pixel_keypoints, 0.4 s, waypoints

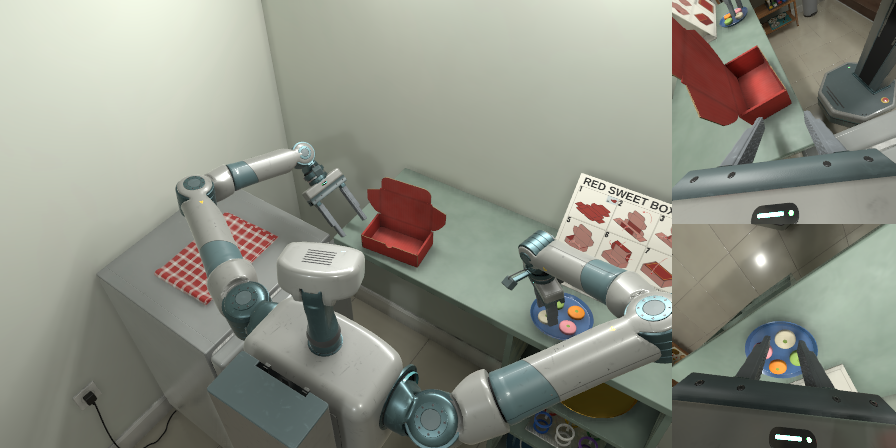R 539 224 1531, 32 64 70, -19 -68 71, 51. L 49 2 1811, 59 80 12, -75 60 -28, 74. Base. Camera 1316, -9 -71 -70

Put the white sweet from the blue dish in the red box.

R704595509714652509702619509 L492452500 B500500500
